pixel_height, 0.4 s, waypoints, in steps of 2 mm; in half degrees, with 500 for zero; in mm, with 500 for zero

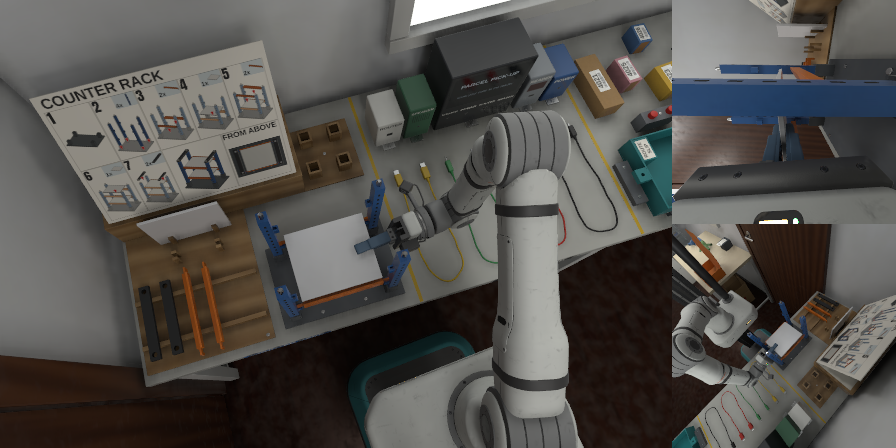R 41 966 269, -92 1 -39, -3 100 9, 5. Camera 1894, -1 95 32, 100 1 0

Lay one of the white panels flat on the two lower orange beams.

R360250460498500500495
